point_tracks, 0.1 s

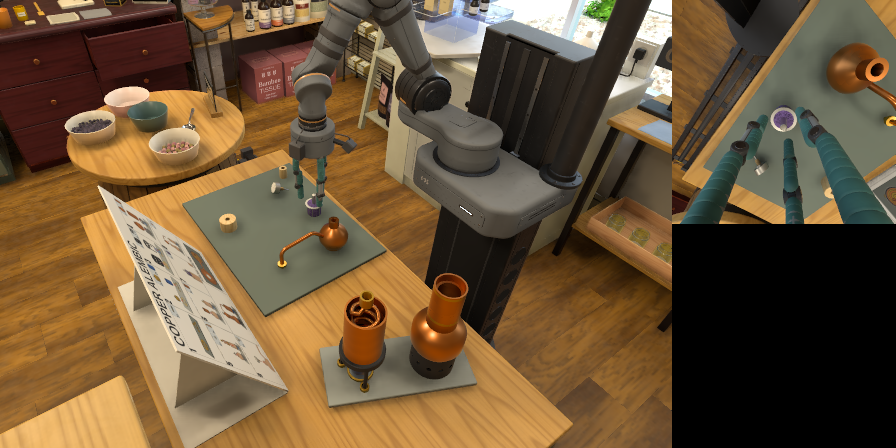R -56 -76 1170, -2 74 67, 45 60 -66, 50. Base. Camera 1641, 1 -74 -67
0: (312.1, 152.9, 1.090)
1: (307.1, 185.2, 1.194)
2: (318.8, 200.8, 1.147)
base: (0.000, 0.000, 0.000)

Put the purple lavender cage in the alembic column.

0: (312.1, 154.3, 1.093)
1: (308.7, 188.8, 1.189)
2: (316.7, 199.6, 1.157)
